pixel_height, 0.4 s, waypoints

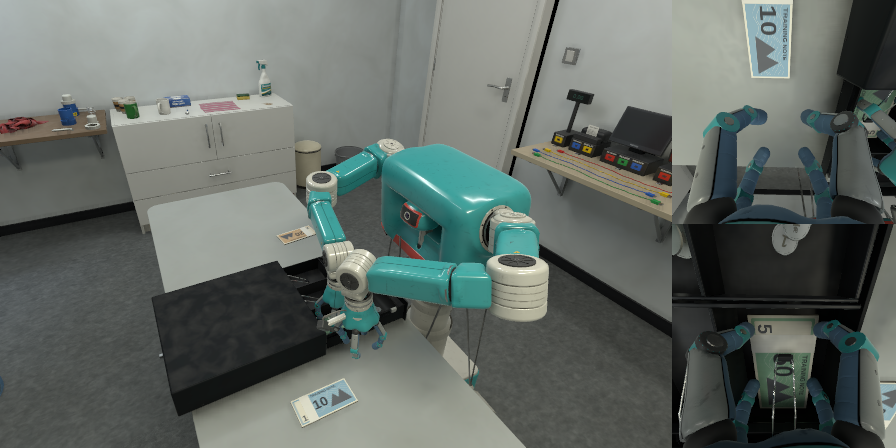R 20 783 777, 2 100 0, -28 0 -96, 84, tips 0 -49 123, 49 0 123, 0 49 124, -51 0 124. L 68 704 627, 8 100 3, -96 7 28, 52, tips 0 33 123, 33 0 123, 0 -33 123, -33 0 123. Base. Camera 824, 1 52 85, 100 -2 0

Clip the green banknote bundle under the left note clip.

R338314058500500500485t500498502i493500501m500494501r508500502 L360341120500500500501t500500500i501500500m500499500r500500500
